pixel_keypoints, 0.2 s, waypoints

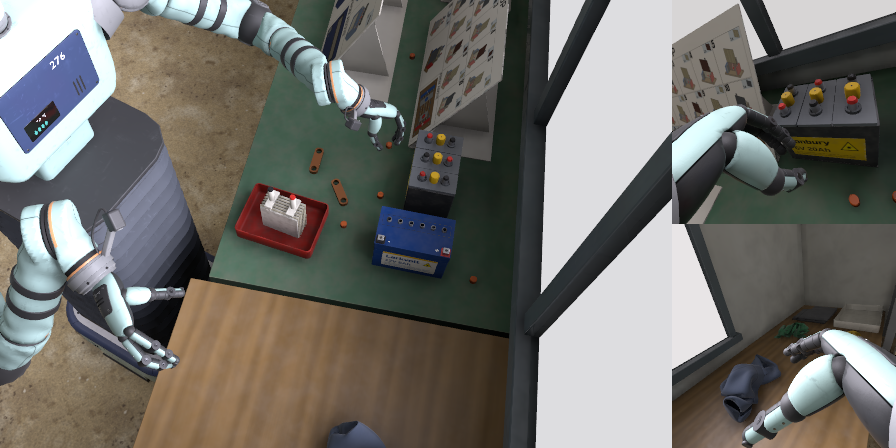R -222 140 839, 78 29 55, 3 86 -50, 81, tips 13 -10 103, 18 89 104, 3 90 105. L 107 -169 1267, 15 71 68, -88 41 -23, 25, tips 13 -21 104, 20 -58 105, 5 -60 105. Base. Camera 1153, 2 -49 -87

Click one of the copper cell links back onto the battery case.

R252621500342600500335703500 L527312517516384524539378521t500502500i500499500m500501500 B500500500
